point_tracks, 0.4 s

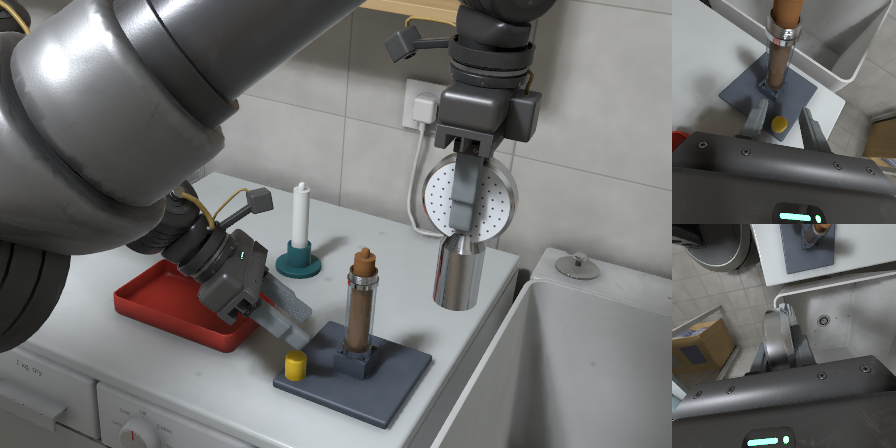R 118 -14 706, -6 89 46, 41 -40 82, 24. L -44 116 915, 73 62 30, -2 45 -89, 45. Base. Camera 608, 6 -89 -46
0: (486.1, 78.0, 0.651)
1: (459.7, 217.4, 0.688)
2: (472.9, 198.9, 0.724)
10: (217.8, 260.7, 0.879)
11: (295.4, 339.3, 0.886)
12: (298.9, 307.7, 0.944)
base: (0.000, 0.000, 0.000)

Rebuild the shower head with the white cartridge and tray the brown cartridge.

0: (485.9, 78.1, 0.651)
1: (460.9, 215.4, 0.692)
2: (471.3, 200.9, 0.720)
10: (239.7, 184.9, 0.850)
11: (319.7, 268.5, 0.854)
12: (321.9, 237.4, 0.918)
